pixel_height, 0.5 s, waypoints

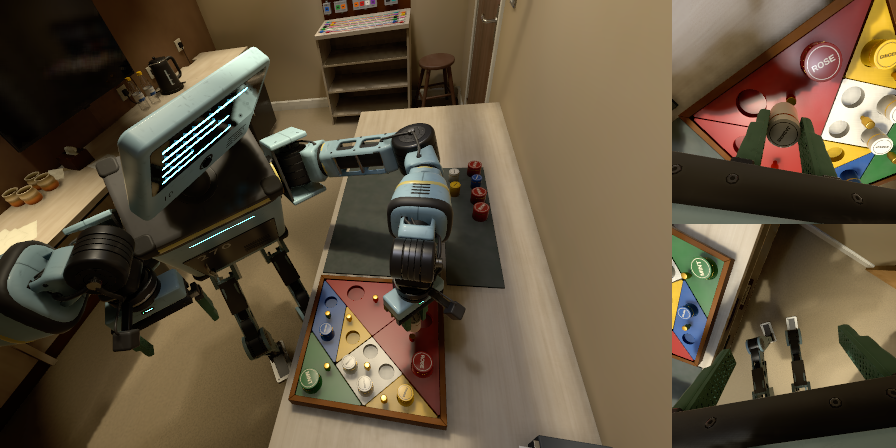R -369 494 271, 0 100 0, -87 0 -49, 110. L 52 654 337, 0 100 0, -84 0 -54, 31. Base. Camera 767, -12 70 70, 98 17 0

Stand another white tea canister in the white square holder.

R180329274 L385359091498499498491 B500500500
